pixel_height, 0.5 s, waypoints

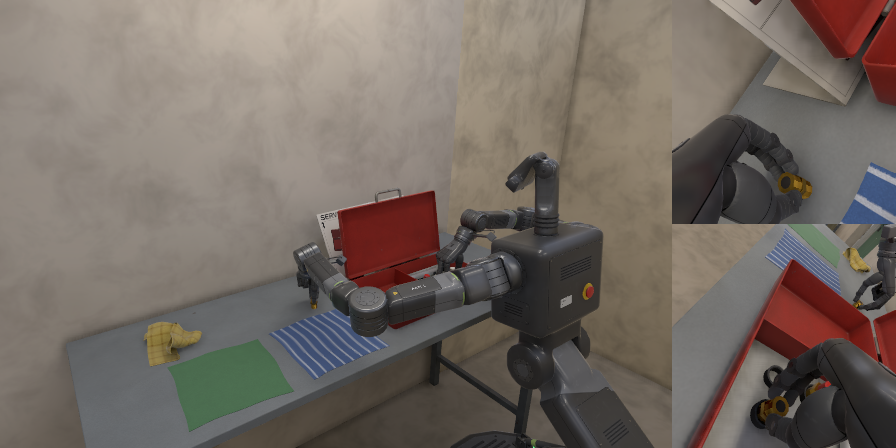R 386 719 1414, -1 100 -4, -88 -2 -48, 12, tips 15 32 124, 25 58 126, 6 60 125, -10 43 56, -22 41 51. L -81 742 1345, 1 100 0, 8 0 -100, 13, tips 15 -31 124, 24 -59 125, 6 -60 125, -10 -43 56, -22 -42 51. Base. Camera 782, 0 34 94, 100 1 0

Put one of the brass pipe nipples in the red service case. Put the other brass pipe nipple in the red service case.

R449279062501500499504t500499500i500502500m500502500r499500500l500500500 L313296041499501500487t501486496i499505499m500507497r500501500l500500500 B500500500
